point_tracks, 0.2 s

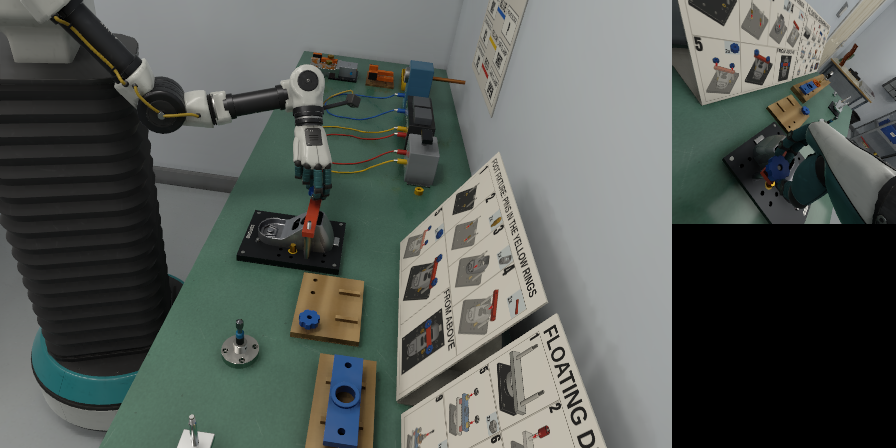R -42 -75 1074, -10 80 59, 23 59 -77, 24, tips 3 27 122, 26 66 125, 7 65 125, -10 42 56, -22 42 51. Base. Camera 1511, 10 -80 -59
0: (320.1, 139.2, 1.003)
1: (313.7, 183.4, 1.091)
2: (317.7, 194.2, 1.057)
3: (0.003, 0.027, 0.122)
4: (0.026, 0.066, 0.125)
5: (0.007, 0.065, 0.125)
6: (-0.010, 0.042, 0.056)
7: (-0.022, 0.042, 0.051)
base: (0.000, 0.000, 0.000)

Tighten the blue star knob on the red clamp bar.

0: (320.2, 138.1, 1.003)
1: (314.7, 184.4, 1.084)
2: (316.8, 191.0, 1.064)
3: (0.029, 0.068, 0.102)
4: (0.021, 0.044, 0.117)
5: (0.005, 0.045, 0.115)
6: (-0.010, 0.043, 0.056)
7: (-0.021, 0.042, 0.051)
